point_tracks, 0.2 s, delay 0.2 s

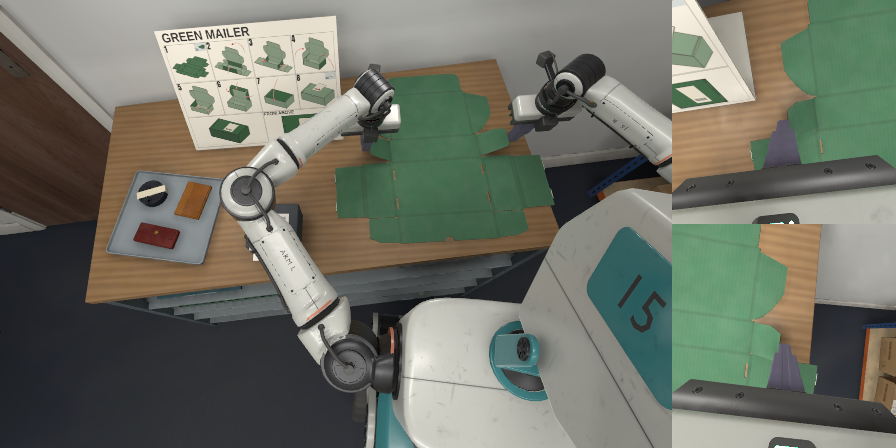R 457 -228 882, 5 16 99, 100 -6 -4, 0. L 78 -205 893, 3 16 99, 100 -6 -2, 0. Base. Camera 819, -5 -36 -93
0: (537.7, 112.2, 0.763)
1: (509.0, 134.7, 0.882)
2: (516.9, 134.2, 0.881)
10: (367.7, 123.8, 0.775)
11: (368.7, 144.1, 0.893)
12: (361.0, 144.6, 0.894)
base: (0.000, 0.000, 0.000)

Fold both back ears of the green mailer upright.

0: (552.1, 121.5, 0.798)
1: (513.8, 141.9, 0.913)
2: (520.6, 142.3, 0.916)
10: (345.3, 135.8, 0.812)
11: (357.8, 152.3, 0.926)
12: (350.6, 153.6, 0.930)
